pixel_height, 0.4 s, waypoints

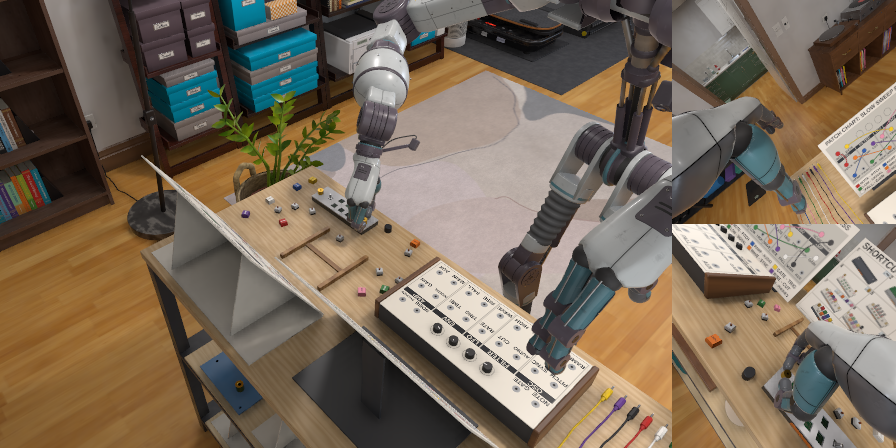R 58 914 1047, -1 100 1, -43 1 -90, 7, tips 24 39 133, 27 76 136, 9 56 78. L 262 453 369, 0 100 0, 86 0 52, 119, tips 22 14 152, 30 -130 154, 6 -130 154. Base. Camera 936, -1 66 75, 100 1 0

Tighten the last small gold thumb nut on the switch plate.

R362222023498438498499t500501500i500501500m500499510 L595316483 B500500500
